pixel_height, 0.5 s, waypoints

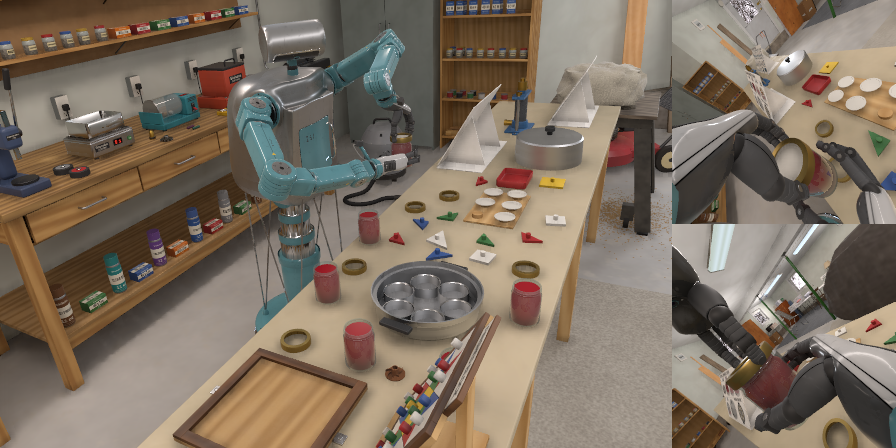R 171 596 1718, 30 8 95, 95 0 -30, 81, tips 15 -1 125, 24 95 126, 6 96 126. L 175 536 1728, -1 100 -1, -64 -1 -77, 65, tips 14 -6 125, 24 -86 125, 6 -87 126. Base. Camera 818, -4 44 90, 100 8 0

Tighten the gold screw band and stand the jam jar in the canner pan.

R400153220499500501486t500508500i500494500m500492500 L401134283500500500485t502464494i498519498m500518497 B500500500
